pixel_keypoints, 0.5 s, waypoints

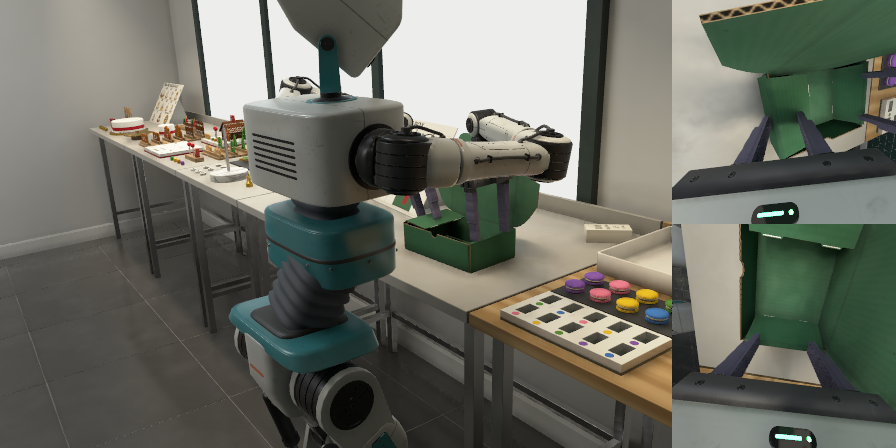R 370 17 1512, 12 97 22, 82 -22 52, 89. L 250 -20 1684, 28 96 -4, 49 -18 -85, 50. Base. Camera 582, -6 -95 -30

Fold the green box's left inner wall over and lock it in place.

R649447503636529501669512504 L590439484602507506587502501 B500500500
